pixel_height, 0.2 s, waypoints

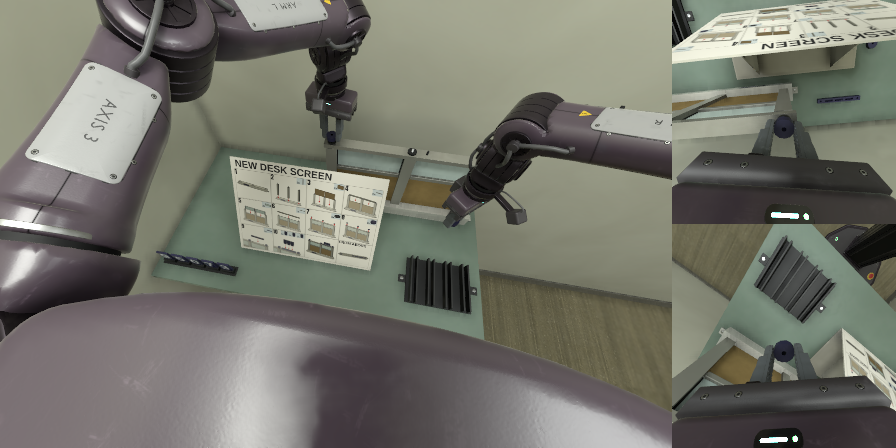R 288 545 308, 0 100 0, -85 0 -52, 28. L -11 478 527, 0 100 0, -93 0 36, 27. Base. Camera 771, 0 88 48, 100 0 0

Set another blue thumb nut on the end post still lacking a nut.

R469198265500491500472 L331134291500500500473 B500500500
